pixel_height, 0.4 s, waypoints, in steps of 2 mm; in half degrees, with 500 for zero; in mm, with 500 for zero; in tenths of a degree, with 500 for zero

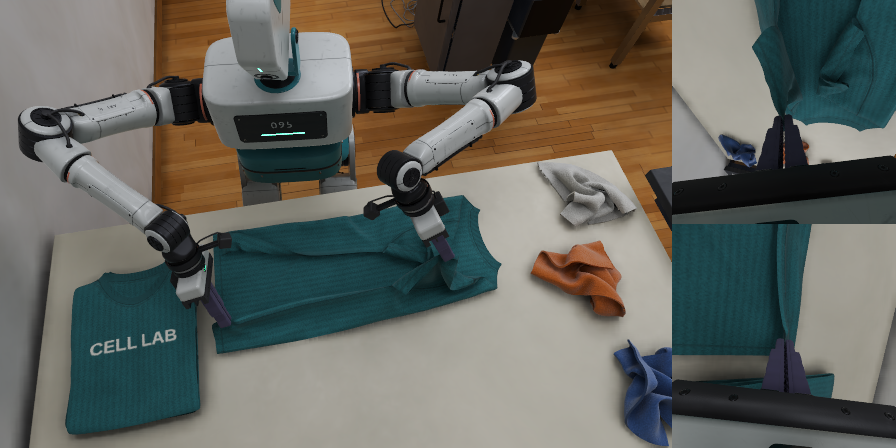R -261 1001 285, 24 89 -38, 15 -42 -89, 2. L 214 909 400, 45 86 -22, -19 33 93, 4. Base. Camera 1871, -2 89 46, 100 2 0

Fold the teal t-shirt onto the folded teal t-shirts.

R223316434496500499498 L442246477500500500502 B500500500
